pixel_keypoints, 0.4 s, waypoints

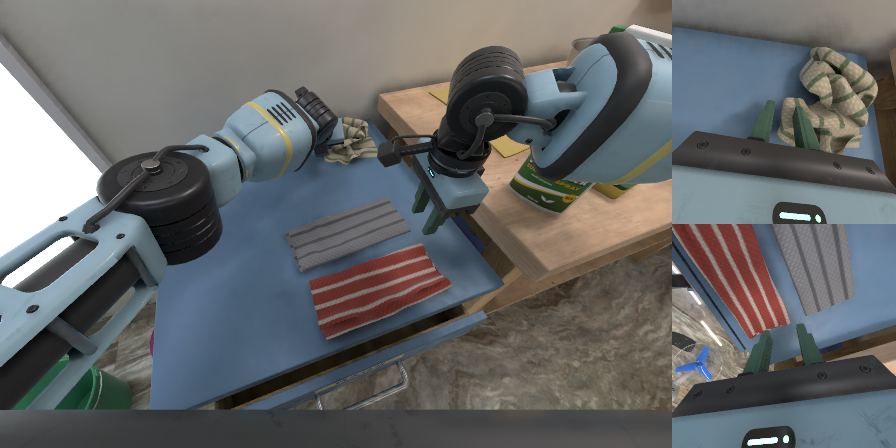R 149 -12 437, -1 58 82, -22 -80 56, 35. L -37 -210 700, 3 -6 100, 99 -16 -3, 27. Base. Head 0 52. Camera 572, 0 -62 -79

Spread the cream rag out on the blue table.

R614406501 L481365515494382512477386512
